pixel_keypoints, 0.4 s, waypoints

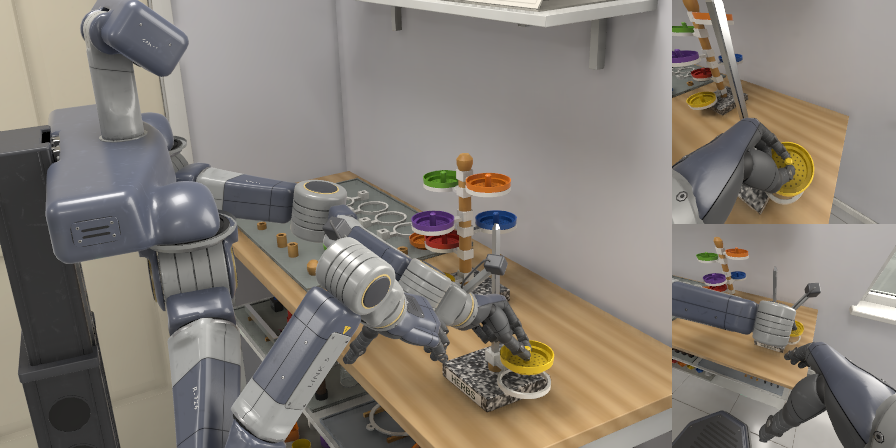R 73 169 1066, -22 67 71, 90 -14 41, 96, tips 15 -12 123, 21 106 124, 4 106 125, -13 107 122, -28 104 102. L 298 197 1234, 65 75 12, -28 38 -88, 1, tips 15 -35 124, 16 -57 125, 7 -45 63, -10 -43 56, -22 -41 51. Base. Camera 1631, -7 -93 -37

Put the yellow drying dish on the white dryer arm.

R577603500515696500588670500t500500500 L639601501685689503686681499t502486496i502513495m500501500r500500500l501500500 B500500500
